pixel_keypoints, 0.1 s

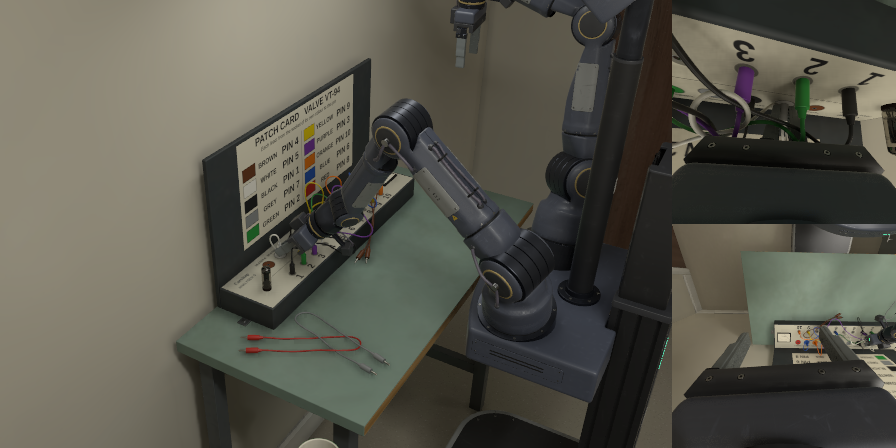R 320 -411 1862, 0 85 53, -43 48 -77, 100. L -129 60 1835, -68 43 59, -36 50 -79, 10. Base. Camera 1110, 0 -85 -53

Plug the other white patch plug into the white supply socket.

R633174500 L479504500442543497449529502 B500500500
